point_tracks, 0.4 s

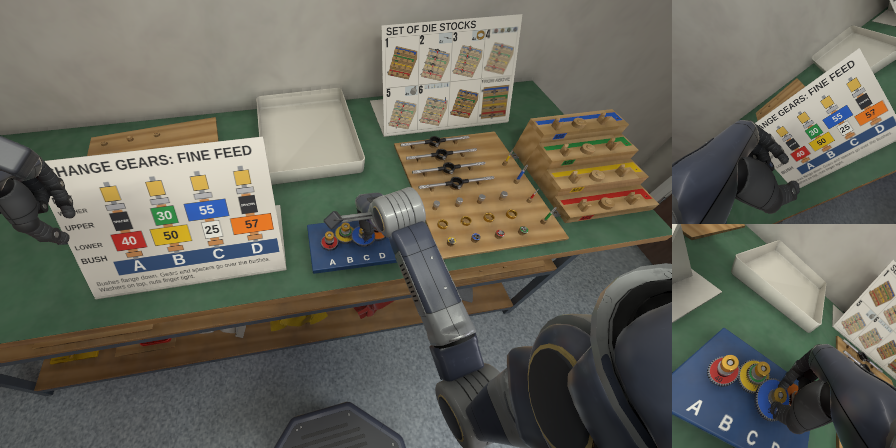R 65 15 754, -1 59 81, -15 -80 58, 7, tips 14 32 124, 15 61 125, 6 45 63, -10 42 56, -22 42 51. L -346 -2 413, -1 58 81, 25 79 -56, 14, tips 15 -27 124, 15 -67 126, 7 -44 74, -10 -40 66, -21 -39 59. Base. Head -14 54. Camera 683, 0 -58 -81
0: (367.9, 195.0, 0.657)
1: (364.4, 234.1, 0.746)
2: (362.1, 224.7, 0.762)
3: (0.014, 0.032, 0.124)
4: (0.015, 0.061, 0.125)
5: (0.006, 0.045, 0.063)
6: (-0.010, 0.042, 0.056)
7: (-0.022, 0.042, 0.051)
10: (-22.7, 148.3, 0.316)
11: (58.1, 232.1, 0.404)
12: (64.1, 211.0, 0.423)
13: (0.015, -0.027, 0.124)
14: (0.015, -0.067, 0.126)
15: (0.007, -0.044, 0.074)
16: (-0.010, -0.040, 0.066)
17: (-0.021, -0.039, 0.059)
base: (0.000, 0.000, 0.000)
head: (-0.249, 0.950)

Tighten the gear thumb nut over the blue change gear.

0: (366.4, 195.4, 0.658)
1: (359.9, 232.3, 0.750)
2: (365.0, 226.8, 0.759)
3: (0.017, 0.043, 0.121)
4: (0.017, 0.050, 0.122)
7: (-0.021, 0.042, 0.051)
10: (-22.5, 148.3, 0.316)
11: (58.2, 231.9, 0.404)
12: (64.1, 211.0, 0.423)
14: (0.015, -0.067, 0.125)
15: (0.006, -0.043, 0.074)
